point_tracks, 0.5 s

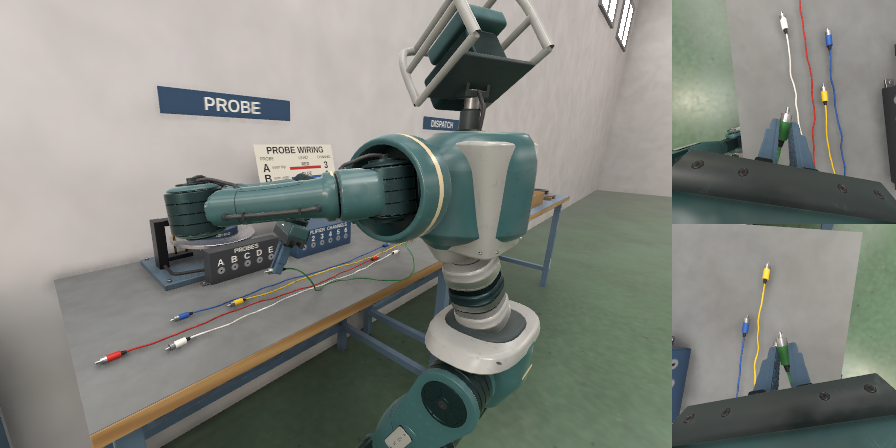R 265 4 1211, 16 79 59, 91 11 -40, 14. L -146 107 778, -36 93 8, -43 -25 87, 14. Base. Camera 436, 1 -97 -26
0: (402.8, 197.9, 1.140)
1: (399.6, 223.4, 1.218)
2: (408.4, 224.5, 1.204)
10: (292.9, 221.1, 0.768)
11: (274.1, 263.9, 0.793)
12: (277.8, 268.9, 0.764)
base: (0.000, 0.000, 0.000)

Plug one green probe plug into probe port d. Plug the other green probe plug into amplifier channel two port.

0: (385.2, 191.2, 1.077)
1: (379.4, 218.8, 1.153)
2: (384.9, 218.9, 1.152)
10: (302.7, 201.7, 0.810)
11: (286.3, 241.6, 0.846)
12: (285.7, 244.1, 0.826)
